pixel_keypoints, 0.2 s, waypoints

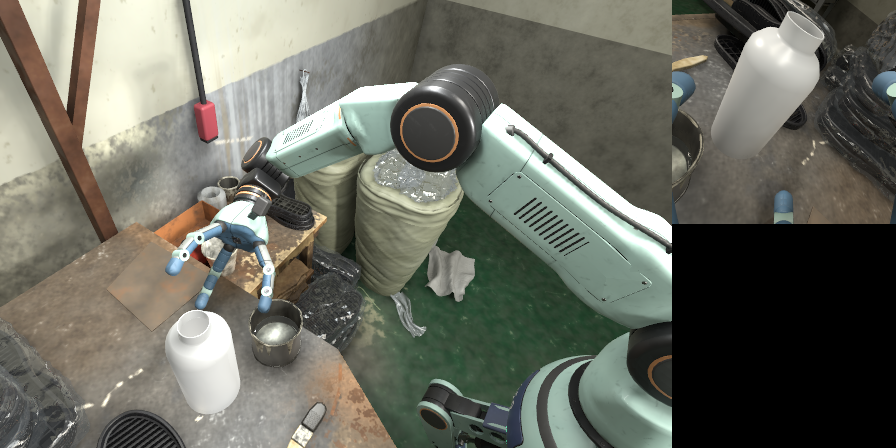R -180 100 564, -23 83 -51, -97 -21 9, 138, tips 0 -77 147, 67 38 146, -67 38 146. Camera 610, 9 -72 -69

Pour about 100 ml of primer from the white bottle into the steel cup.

R403523484t500500500i500500500m500500500
